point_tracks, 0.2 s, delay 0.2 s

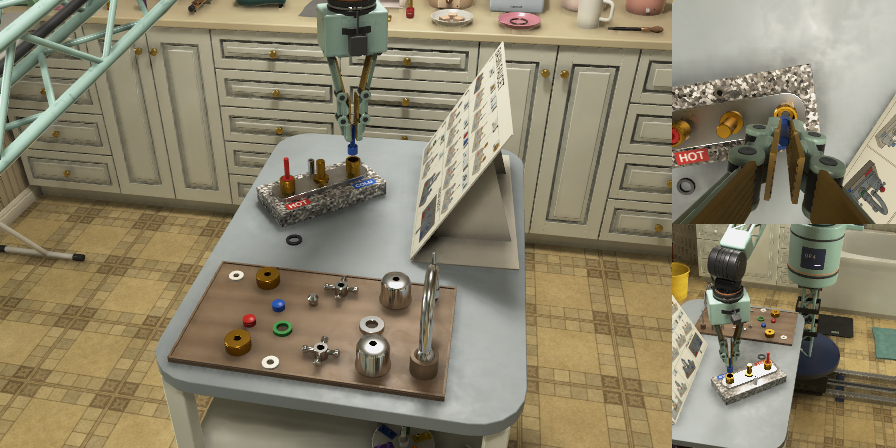R 33 -192 1386, 2 84 55, 98 -12 15, 8. Base. Camera 765, -3 -83 -56
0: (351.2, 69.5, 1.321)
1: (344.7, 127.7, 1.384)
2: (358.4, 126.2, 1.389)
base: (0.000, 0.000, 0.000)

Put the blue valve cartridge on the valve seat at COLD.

0: (351.3, 72.9, 1.324)
1: (347.0, 130.2, 1.390)
2: (357.0, 129.1, 1.393)
